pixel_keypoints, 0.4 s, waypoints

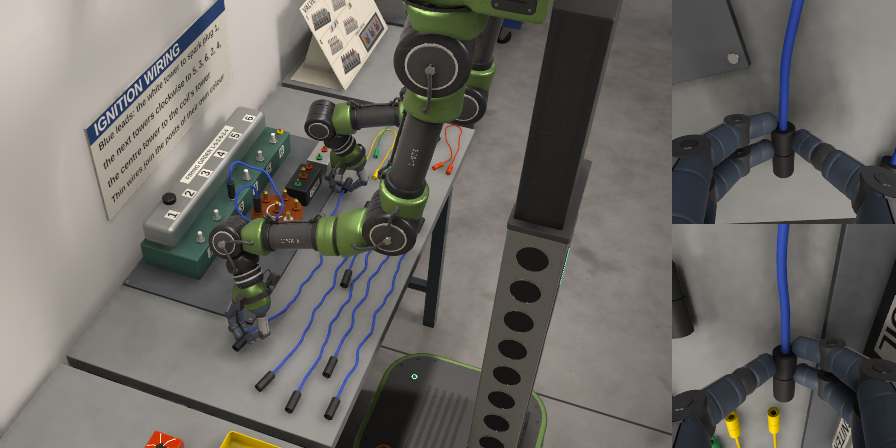R 25 -97 2153, -5 59 81, -97 -23 11, 10, tips 0 -14 144, 12 14 146, -12 13 146. L -190 236 1794, -15 78 60, 76 48 -43, 10, tips 0 13 144, 12 -14 146, -12 -13 147. Base. Camera 1420, 0 -73 -68

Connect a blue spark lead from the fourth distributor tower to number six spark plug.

R520369494512422490505417490t500518492i500484493m500481492 L428567484419622494412615489t500481491i500517493m500519492 B500500500
